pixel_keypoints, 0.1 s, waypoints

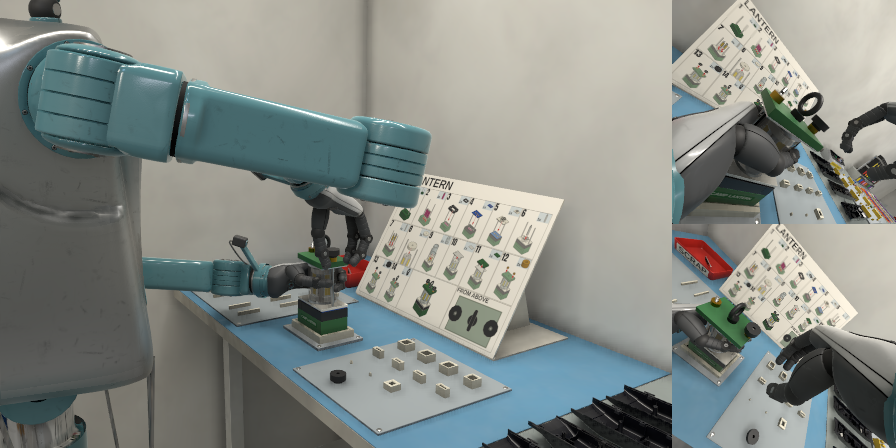R 4 57 1075, 0 98 21, 83 -12 54, 32, tips 15 24 124, 23 70 125, 6 72 125. L -6 109 1173, 60 18 -78, -80 14 -58, 8, tips 21 -37 122, 24 -66 124, 7 -54 122. Base. Camera 455, 1 -98 -21

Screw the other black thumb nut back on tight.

R502505473487620469513609478t500497501i500501500m500499500 L458574503489599504499597500t499476490i498511498m498511495 B499500500
